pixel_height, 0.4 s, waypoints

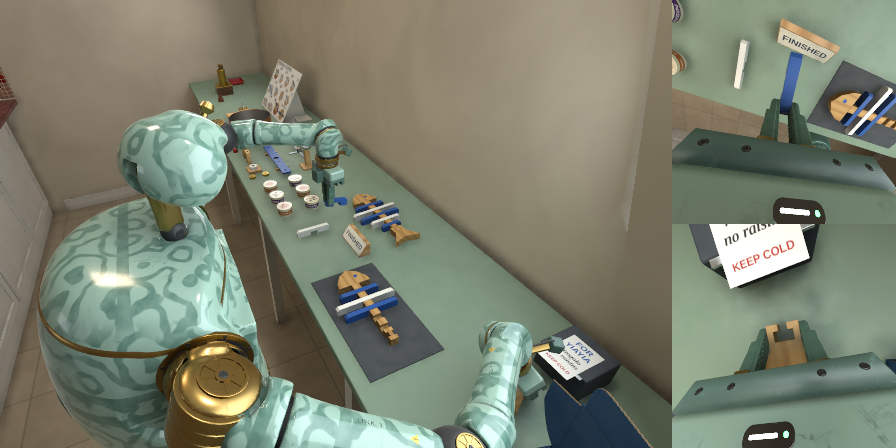R 386 793 506, 44 88 16, 32 1 -95, 42. L -43 636 1040, -1 100 1, 54 1 -84, 13. Base. Camera 829, -2 57 82, 100 3 0

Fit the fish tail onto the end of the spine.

R504361081500468500487 L327199194500500500487 B500500500
